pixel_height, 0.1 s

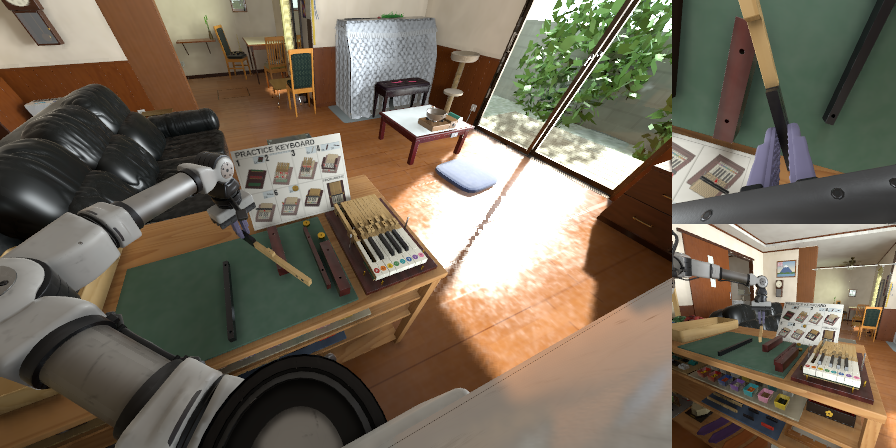R -282 506 454, 0 100 0, -59 0 -81, 10. Base. Camera 660, 0 72 69, 100 0 0

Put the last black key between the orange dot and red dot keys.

R257230161500466500490 B500500500
